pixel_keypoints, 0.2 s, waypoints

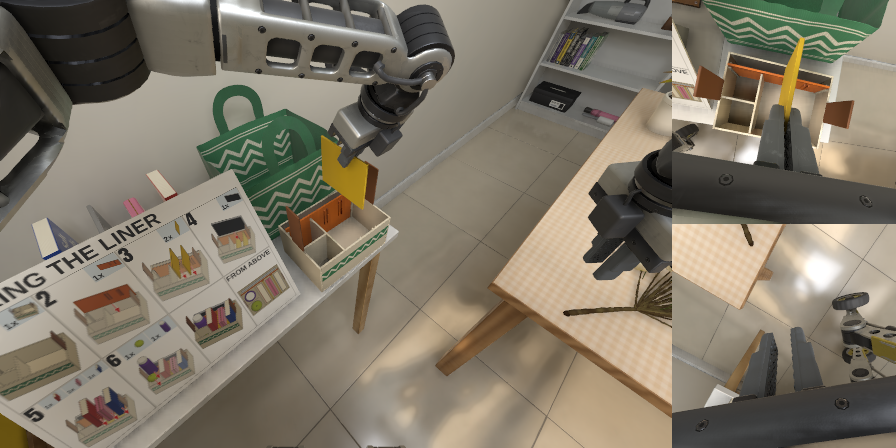R 340 51 356, 17 64 75, -5 77 -64, 15. L 20 -113 477, -31 32 89, 75 -49 44, 3. Base. Head 0 50. Camera 575, 0 -64 -77

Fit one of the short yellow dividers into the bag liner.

R830458499 L540371598514425574507431581 B500500500
